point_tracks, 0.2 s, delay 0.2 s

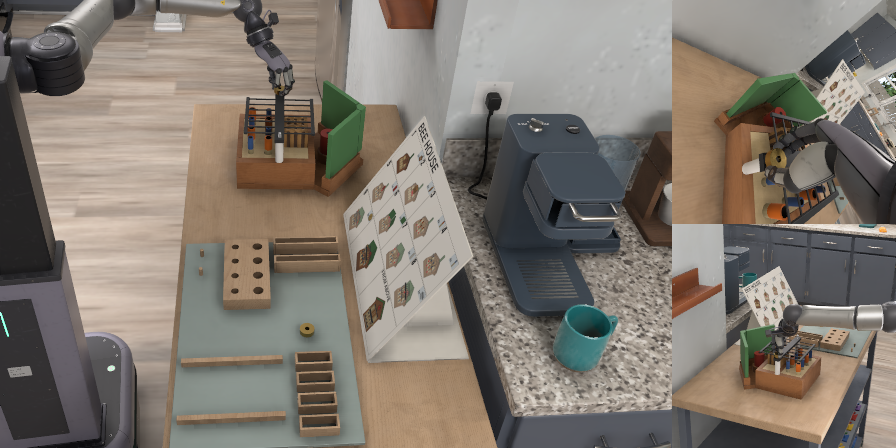R -136 -327 1788, -6 75 66, 73 48 -48, 19, tips 12 24 104, 20 56 105, 4 55 105, -8 34 53. Base. Camera 1897, 6 -76 -65
0: (279.1, 41.7, 1.709)
1: (272.8, 84.0, 1.798)
2: (284.1, 90.3, 1.779)
3: (0.012, 0.024, 0.104)
4: (0.020, 0.056, 0.105)
5: (0.004, 0.055, 0.105)
6: (-0.008, 0.034, 0.053)
base: (0.000, 0.000, 0.000)

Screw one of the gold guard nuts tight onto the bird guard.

0: (279.5, 41.7, 1.709)
1: (276.5, 85.0, 1.795)
2: (281.3, 89.5, 1.781)
3: (0.016, 0.050, 0.093)
4: (0.018, 0.042, 0.100)
5: (0.004, 0.044, 0.100)
6: (-0.008, 0.034, 0.050)
